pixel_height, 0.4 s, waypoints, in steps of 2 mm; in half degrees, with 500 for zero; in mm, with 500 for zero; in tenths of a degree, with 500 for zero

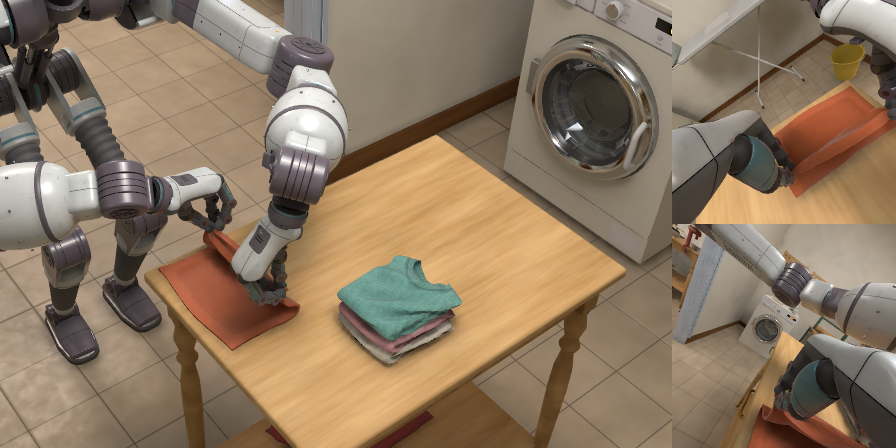R -196 1193 1350, 25 95 19, 74 -31 59, 0, tips 21 47 153, 30 62 155, 6 61 153. L -73 1193 1176, 25 95 21, 74 -33 58, 0, tips 22 -46 154, 31 -64 155, 4 -57 152. Base. Camera 2073, 2 66 75, 100 -3 0

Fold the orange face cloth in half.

R198232431507500493500t506539482i498473486m501491495 L257301431506500492501t505457480i497529486m503508495 B500500500
